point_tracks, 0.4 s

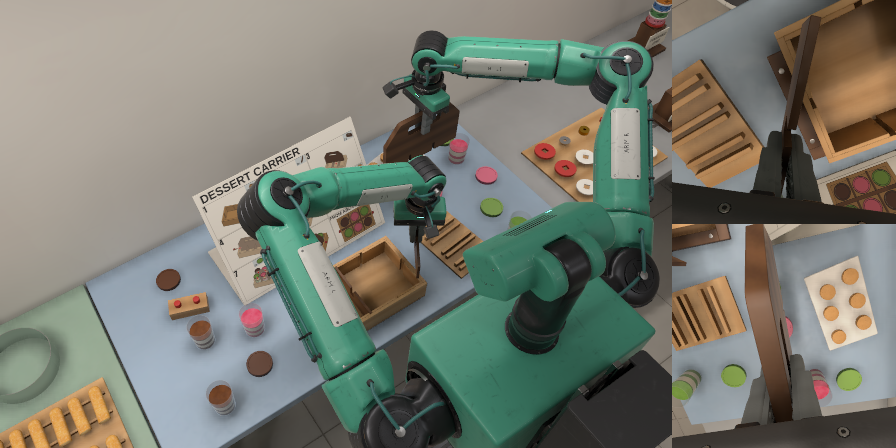R 204 -231 1438, 4 60 80, -54 -66 52, 12. L 186 29 1416, 3 59 80, -100 0 4, 5. Base. Camera 1280, -3 -60 -80
0: (425.8, 85.3, 1.342)
1: (425.8, 129.0, 1.429)
2: (417.5, 121.3, 1.446)
10: (419.2, 203.6, 1.320)
11: (409.6, 235.6, 1.417)
12: (420.5, 235.6, 1.416)
base: (0.000, 0.000, 0.000)

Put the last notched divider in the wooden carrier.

0: (425.8, 85.1, 1.341)
1: (424.3, 127.4, 1.432)
2: (419.0, 122.6, 1.442)
10: (386.0, 217.4, 1.307)
11: (380.0, 250.7, 1.400)
12: (387.7, 247.4, 1.405)
